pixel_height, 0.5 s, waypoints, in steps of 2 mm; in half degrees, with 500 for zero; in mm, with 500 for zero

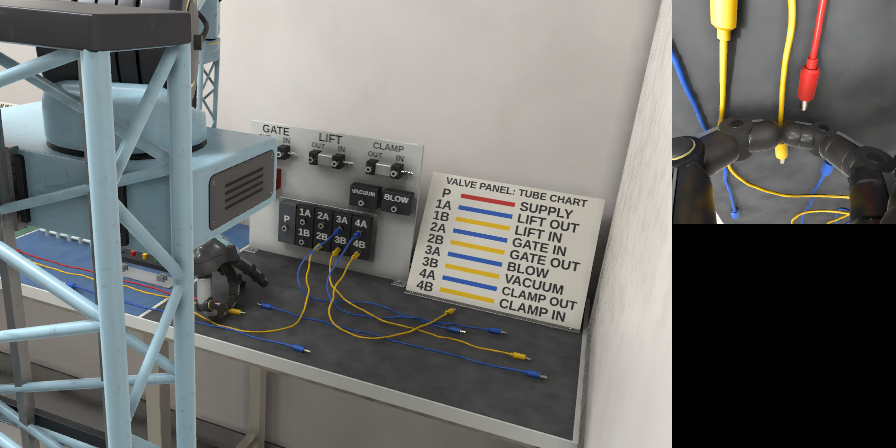R -195 673 1248, 27 96 -1, 36 -9 93, 0, tips 0 -14 157, 30 118 162, 0 6 160, -30 118 162. Camera 1528, 2 34 94, 100 -6 0

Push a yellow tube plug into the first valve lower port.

R227297442500500500500t500509495i500485510m500486490r500485510
